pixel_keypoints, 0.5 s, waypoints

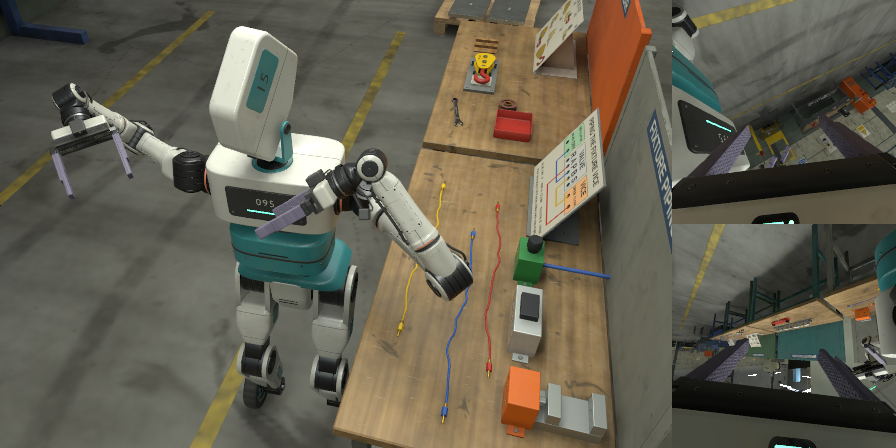R -560 -98 1368, 43 84 -32, 90 -37 24, 128. L -143 -5 1273, -84 45 31, -16 33 -93, 128. Base. Camera 1270, -1 -74 -67

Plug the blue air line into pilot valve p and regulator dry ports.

R250376501234452500295420501 L480456501425511500443479501 B517500507
